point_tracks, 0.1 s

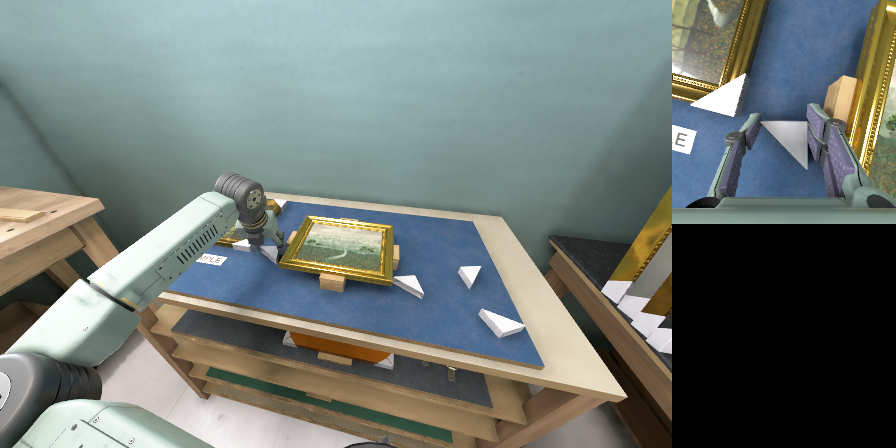R -196 63 662, -2 51 86, 100 -2 3, 57. Base. Camera 481, 0 -82 -57
0: (256.8, 223.7, 0.559)
1: (255.0, 244.8, 0.661)
2: (281.4, 244.2, 0.663)
base: (0.000, 0.000, 0.000)

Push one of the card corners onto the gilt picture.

0: (254.5, 218.1, 0.543)
1: (253.1, 240.6, 0.645)
2: (280.1, 240.0, 0.648)
